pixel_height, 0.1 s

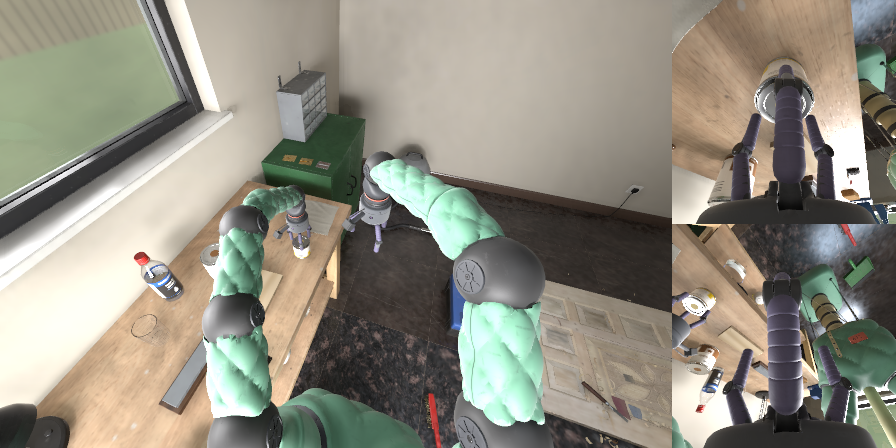R 105 604 505, 0 100 0, 94 0 -33, 102. L -145 842 679, 0 100 0, 94 0 -33, 69. Camera 924, 0 74 67, 100 0 0

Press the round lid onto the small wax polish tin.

R370235320500500500500 L300240075500500500487
